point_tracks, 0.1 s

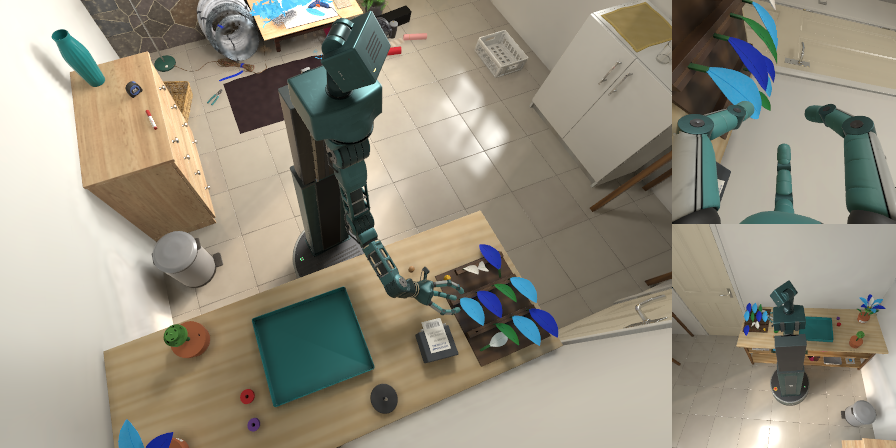R 439 275 1309, 97 22 -7, -6 -7 -100, 65, tips 0 -48 153, 32 18 153, -32 19 153. Base. Camera 1478, -1 -40 -92
0: (422.7, 290.7, 1.318)
1: (452.1, 296.9, 1.351)
2: (458.6, 300.1, 1.267)
3: (0.000, -0.048, 0.153)
4: (0.032, 0.018, 0.153)
5: (-0.032, 0.019, 0.153)
base: (0.000, 0.000, 0.000)

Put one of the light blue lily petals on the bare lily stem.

0: (422.9, 290.6, 1.317)
1: (453.1, 297.2, 1.340)
2: (457.9, 299.6, 1.277)
3: (0.000, -0.036, 0.153)
4: (0.021, 0.012, 0.153)
5: (-0.021, 0.012, 0.153)
